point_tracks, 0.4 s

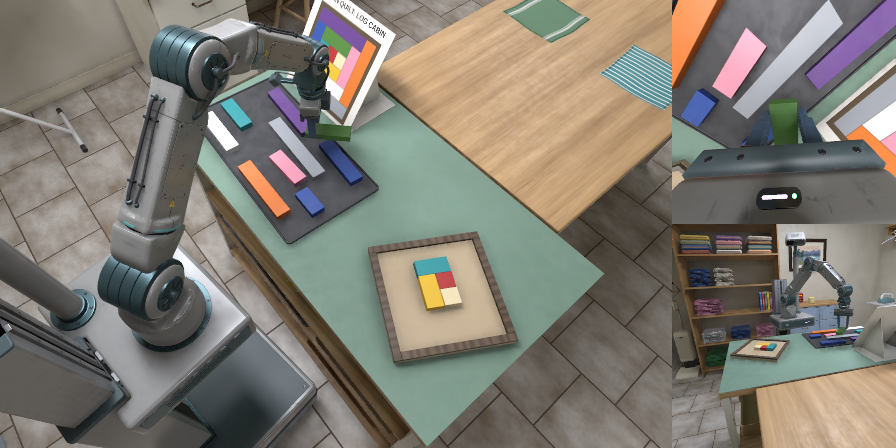R -59 -257 1164, -1 50 87, 9 -86 50, 39. Base. Camera 973, 1 -51 -86
0: (310.6, 90.6, 1.060)
1: (311.3, 133.8, 1.149)
2: (313.8, 117.0, 1.179)
base: (0.000, 0.000, 0.000)

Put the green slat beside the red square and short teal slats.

0: (340.5, 111.6, 1.017)
1: (335.7, 153.6, 1.108)
2: (343.9, 138.2, 1.133)
